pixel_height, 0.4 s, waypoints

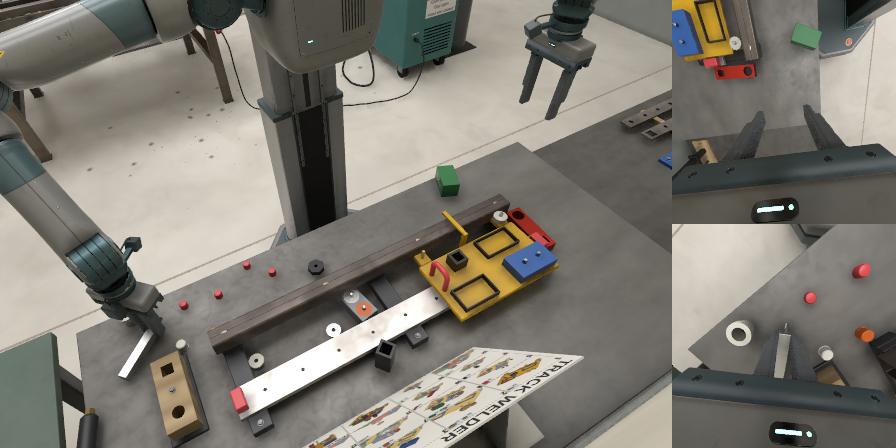R -443 818 424, 0 100 0, 96 0 -29, 20. L 441 576 843, 0 100 0, -48 0 88, 69. Base. Camera 835, -4 76 65, 100 5 0

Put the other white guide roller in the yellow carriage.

R152328016500500500480 L537104259 B500500500
